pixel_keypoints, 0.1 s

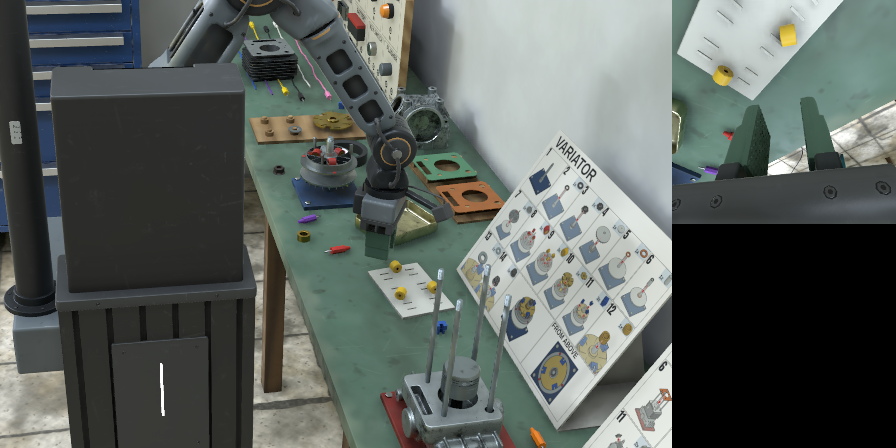R 72 34 1655, -7 86 51, -29 47 -84, 30. Base. Camera 946, 6 -86 -50

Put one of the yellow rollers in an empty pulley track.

R562460498558544498551566498 B500500500
